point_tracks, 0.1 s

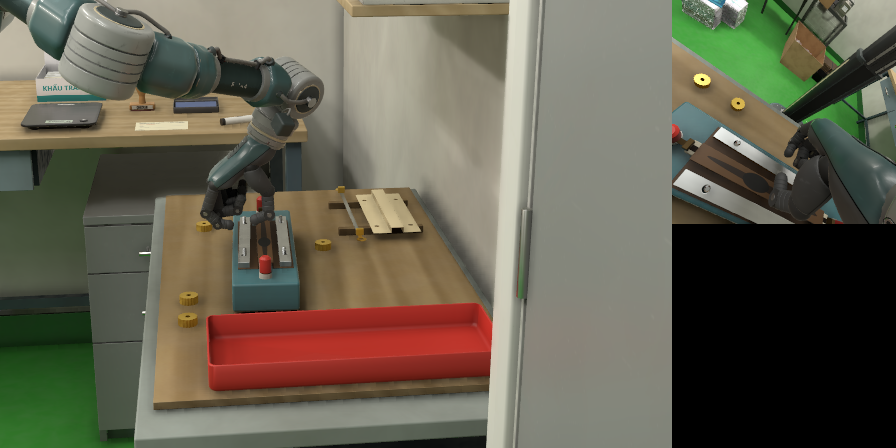R -137 7 1653, 15 93 33, -99 16 0, 12, tips 17 27 106, 18 66 108, 6 44 75, -10 40 67, -21 39 60. Base. Camera 623, 0 -95 -32
0: (227.9, 150.6, 1.613)
1: (253.1, 226.4, 1.653)
2: (231.5, 229.8, 1.653)
3: (0.017, 0.027, 0.106)
4: (0.018, 0.066, 0.108)
5: (0.006, 0.044, 0.075)
6: (-0.010, 0.040, 0.067)
7: (-0.021, 0.039, 0.060)
base: (0.000, 0.000, 0.000)

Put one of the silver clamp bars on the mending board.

0: (228.7, 156.0, 1.618)
1: (253.8, 231.3, 1.658)
2: (232.1, 234.9, 1.657)
3: (0.018, 0.028, 0.106)
4: (0.018, 0.067, 0.108)
6: (-0.010, 0.041, 0.066)
